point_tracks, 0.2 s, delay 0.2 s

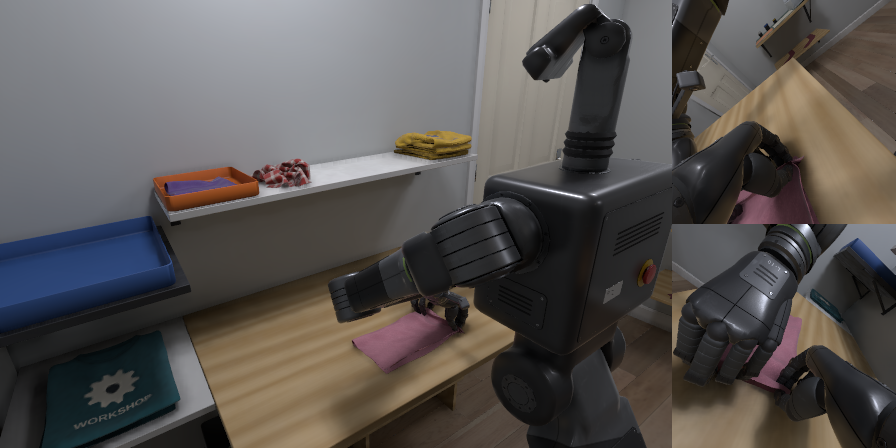R 291 280 1211, -6 97 24, -85 8 -51, 4, tips 17 40 122, 21 58 124, 4 61 124, -13 58 121, -28 59 109. L 360 308 1126, 10 92 39, -80 31 -51, 2, tips 15 -41 122, 21 -57 124, 4 -59 124, -13 -56 122, -27 -58 109. Base. Camera 1493, -5 -94 -35
0: (429.2, 274.8, 1.182)
1: (427.7, 308.8, 1.217)
2: (422.2, 310.3, 1.204)
3: (0.017, 0.040, 0.122)
4: (0.021, 0.058, 0.124)
5: (0.004, 0.061, 0.124)
6: (-0.013, 0.058, 0.121)
7: (-0.028, 0.059, 0.109)
10: (455.7, 291.7, 1.079)
11: (452.5, 327.0, 1.120)
12: (457.0, 323.7, 1.131)
13: (0.015, -0.041, 0.122)
14: (0.021, -0.057, 0.124)
15: (0.004, -0.059, 0.124)
16: (-0.013, -0.056, 0.122)
17: (-0.027, -0.058, 0.109)
base: (0.000, 0.000, 0.000)

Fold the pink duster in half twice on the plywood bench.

0: (429.8, 275.7, 1.184)
1: (426.5, 310.2, 1.215)
2: (421.8, 311.2, 1.204)
3: (0.016, 0.049, 0.119)
4: (0.021, 0.053, 0.122)
5: (0.004, 0.058, 0.123)
6: (-0.013, 0.057, 0.121)
10: (454.0, 293.4, 1.076)
11: (452.3, 328.1, 1.120)
12: (456.5, 324.8, 1.130)
13: (0.016, -0.050, 0.119)
14: (0.020, -0.050, 0.122)
15: (0.004, -0.056, 0.123)
16: (-0.013, -0.054, 0.122)
17: (-0.028, -0.056, 0.109)
